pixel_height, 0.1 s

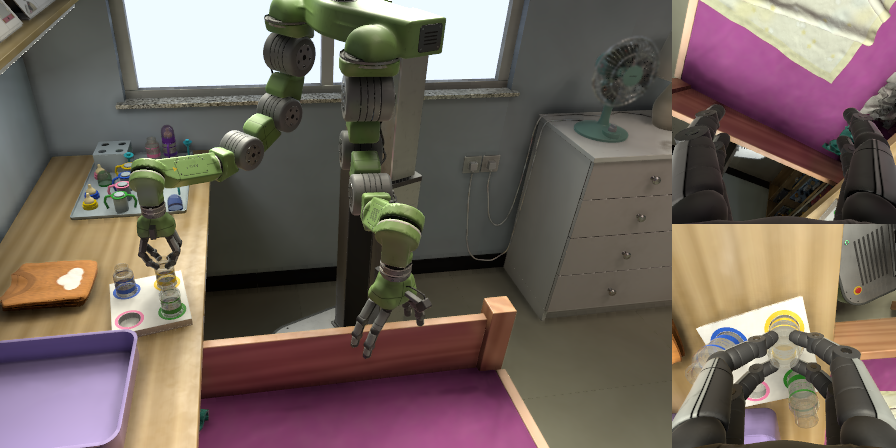R -434 877 1162, 0 100 0, 99 0 11, 11, tips 18 -13 145, 18 14 145, -18 15 145, -18 -14 145. L 131 783 819, 0 100 0, -78 0 -62, 126, tips 18 74 147, 18 -74 147, -18 -74 147, -18 74 147. Base. Camera 977, 2 54 84, 100 -3 0

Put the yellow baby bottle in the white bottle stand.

R162260099500500500489t500502499i500496499m500496499r500504499 L388330194500500500500 B500500500
